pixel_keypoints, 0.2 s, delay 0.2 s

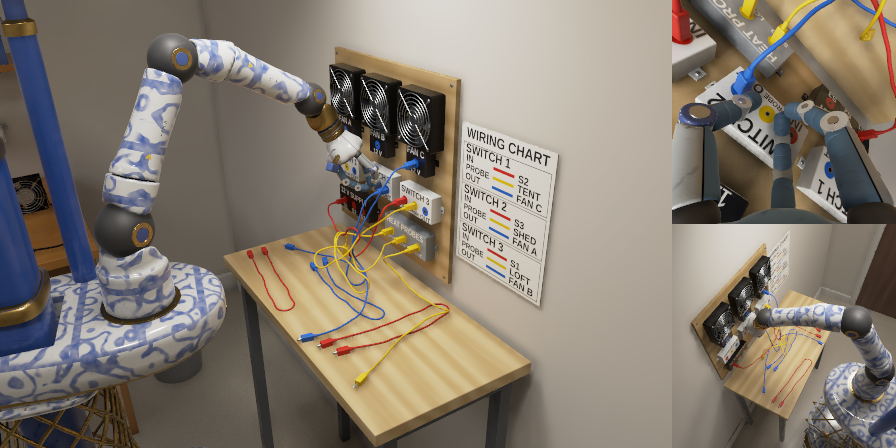R 78 -98 1464, 54 73 42, -55 -7 83, 17, tips 0 -34 147, 8 4 147, -6 1 146. Base. Camera 771, -4 -90 -44

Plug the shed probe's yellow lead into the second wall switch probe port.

R497383499529441497519440501t500500500i499500500m494499504 B500500500
